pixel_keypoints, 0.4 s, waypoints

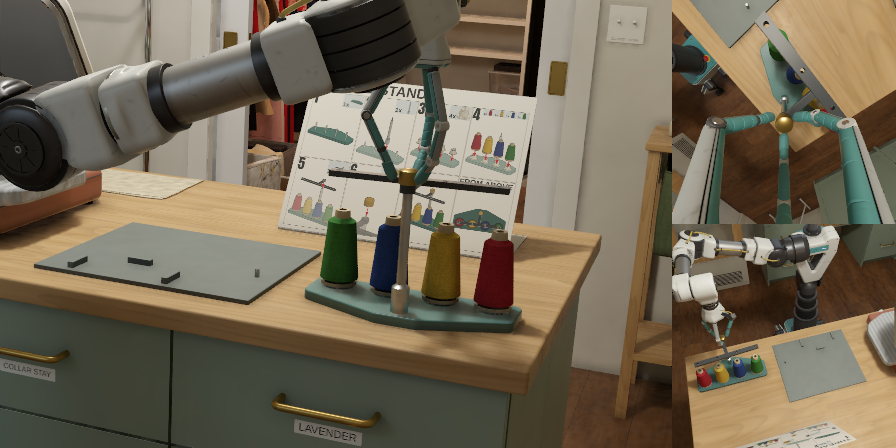R 100 -70 1504, -6 97 25, 100 5 6, 32, tips 0 -22 199, 19 11 200, -20 11 199. Base. Camera 1414, 6 -97 -25

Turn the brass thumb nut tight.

R579291500560424493584420508t500504500i497498500m505498500 B500500500
